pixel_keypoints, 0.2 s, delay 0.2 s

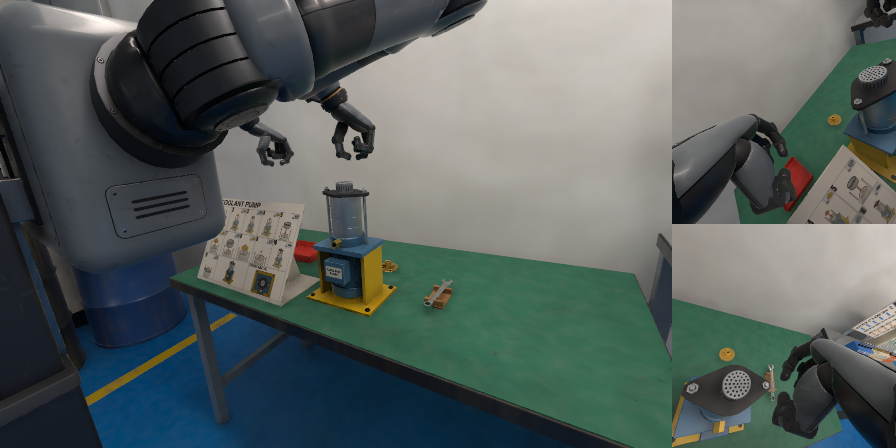R 45 -157 779, -2 97 23, 94 -7 34, 6, tips 17 31 107, 25 62 109, 6 44 75, -13 40 67. L -182 -178 963, 8 96 28, -80 23 -56, 6, tips 17 -30 108, 25 -62 109, 6 -44 75, -13 -40 67. Base. Camera 456, -8 -96 -27

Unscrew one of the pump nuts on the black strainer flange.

R523323494520400501530399497t500500500i500500500m500500500r500500499 L435351500437413502443411497t500500500i500499500m500501500 B500500500
